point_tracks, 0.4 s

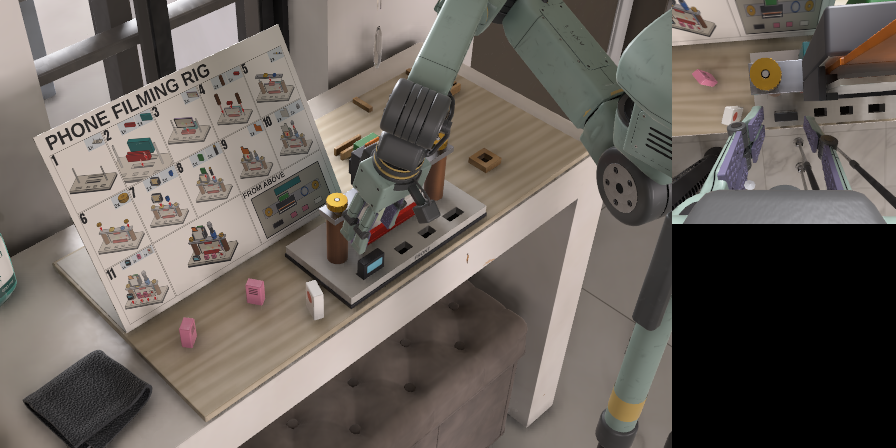R 51 3 1343, -18 55 81, 79 -42 46, 51. Base. Camera 1039, 0 -74 -68
0: (390.7, 174.6, 1.245)
1: (351.8, 235.6, 1.327)
2: (390.5, 214.6, 1.359)
base: (0.000, 0.000, 0.000)

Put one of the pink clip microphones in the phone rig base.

0: (371.6, 167.2, 1.210)
1: (343.4, 219.5, 1.308)
2: (381.6, 212.7, 1.318)
